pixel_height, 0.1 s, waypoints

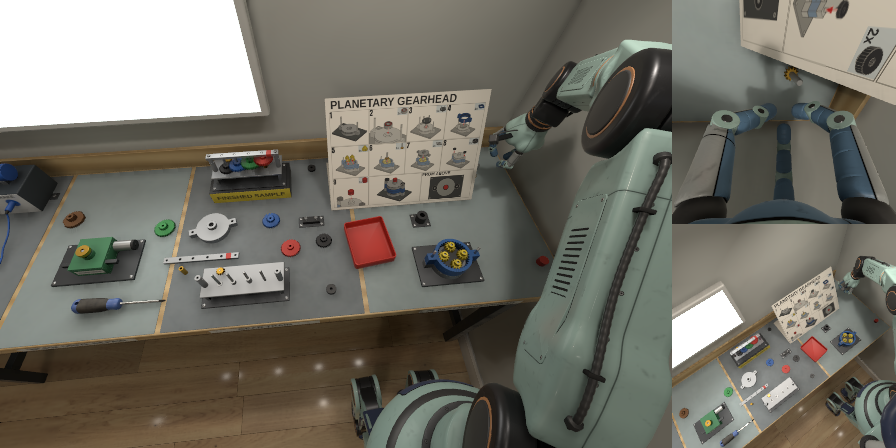R 456 578 584, -1 97 24, 25 -23 94, 21, tips 0 -18 147, 16 9 146, -16 9 146. Base. Head -6 58. Camera 700, 0 85 53, 100 0 0

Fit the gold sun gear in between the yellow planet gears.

R490156103491492520501t500499500i500500500m500500500 B500500500 E499500
